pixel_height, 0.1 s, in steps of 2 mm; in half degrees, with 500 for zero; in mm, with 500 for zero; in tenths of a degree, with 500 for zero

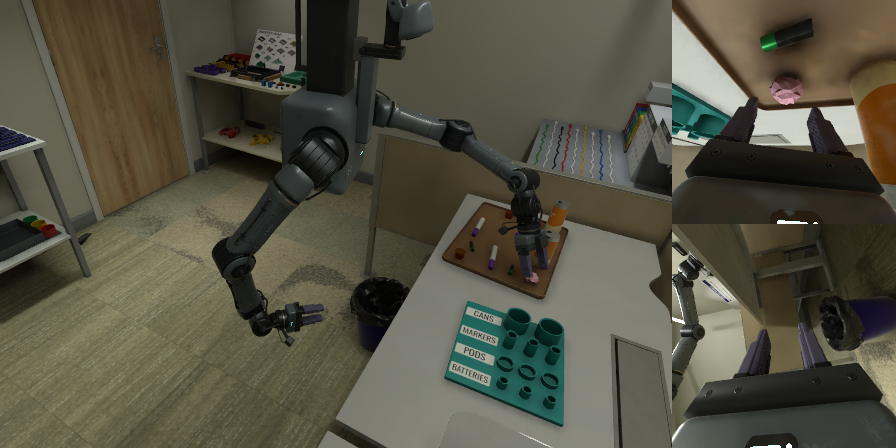R -14 1049 1001, 93 10 36, -9 100 -3, 41. L 674 802 982, 26 87 -43, 86 0 51, 70. Base. Camera 1581, 2 56 83, 100 -4 0

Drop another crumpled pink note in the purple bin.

R318312266 L532274377500500500500 B500500500
